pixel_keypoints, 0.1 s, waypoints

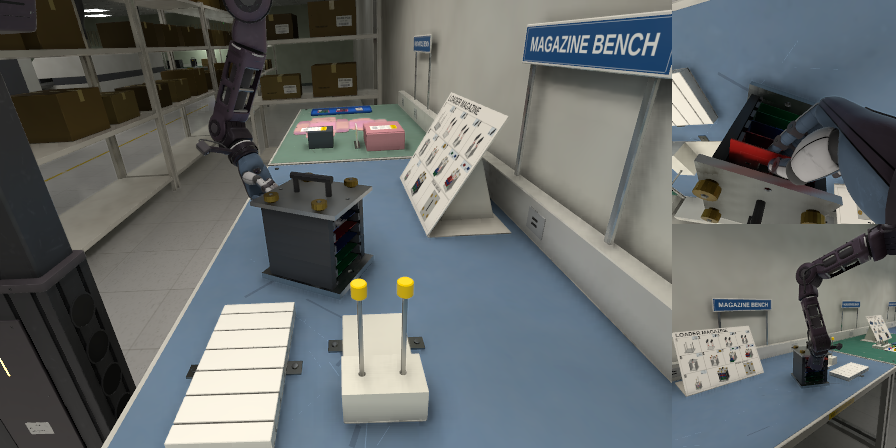R -132 -53 764, 62 42 -67, 7 82 57, 0, tips 11 31 104, 20 43 106, 5 44 105, -9 36 47, -18 35 43. Base. Camera 415, -6 -90 -43

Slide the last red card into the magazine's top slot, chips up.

R407430502431444491436474510t501489500i500515500m499514500r501497504l500499503 B500500501
